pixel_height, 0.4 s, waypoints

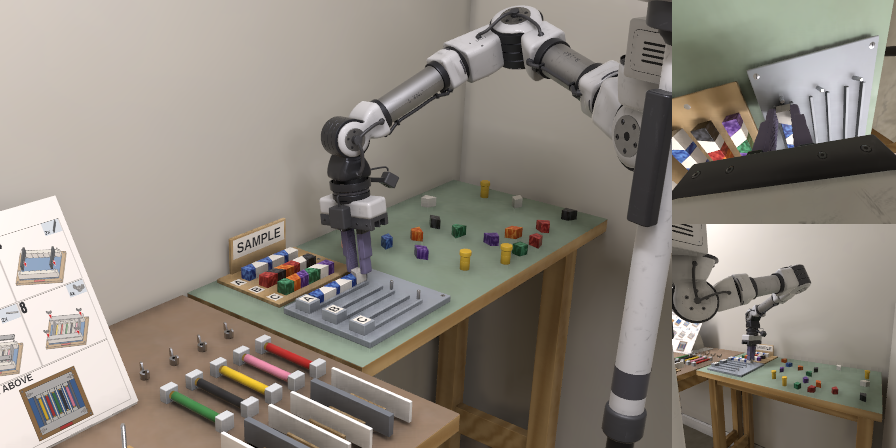R 48 657 1498, 12 99 -10, 76 -15 -64, 19. Base. Camera 701, 0 36 93, 100 -1 0

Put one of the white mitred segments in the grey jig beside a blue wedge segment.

R357268038509500511494 B500500500
